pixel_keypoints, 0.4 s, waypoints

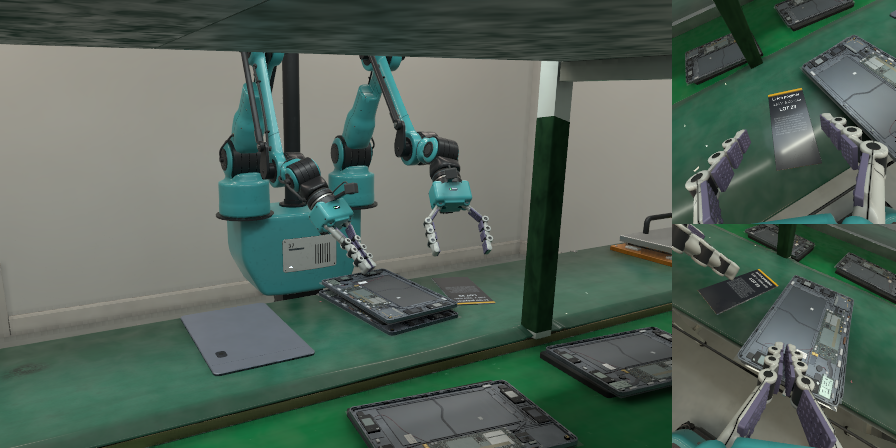R 63 84 1202, 54 77 -35, -70 17 -70, 3. L 266 55 1202, 9 87 -48, -99 3 -12, 100. Camera 403, 0 -97 -22

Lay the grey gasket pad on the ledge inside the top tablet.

R498498502531561500526563503 L613465500
